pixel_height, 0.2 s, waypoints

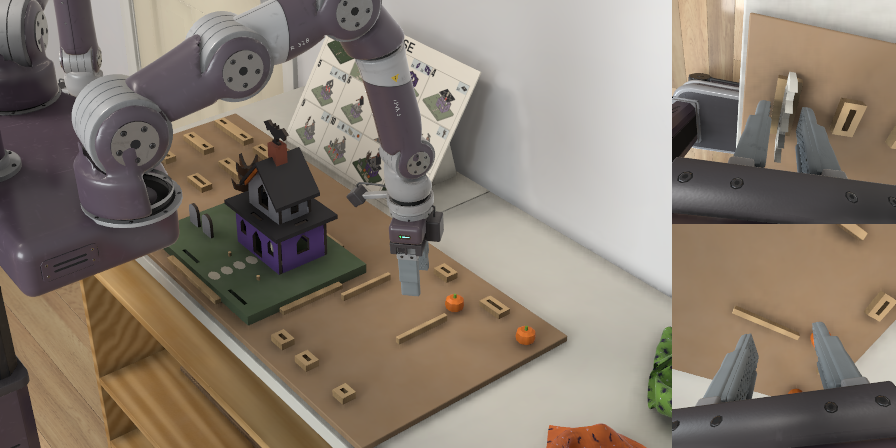R 106 1001 1410, 8 100 4, 26 -6 96, 55. L -483 1057 1877, 0 100 0, 80 0 59, 28. Base. Camera 1107, -1 54 84, 100 2 0

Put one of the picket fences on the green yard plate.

R456287094499500498500 L096163049500500500500 B500500500
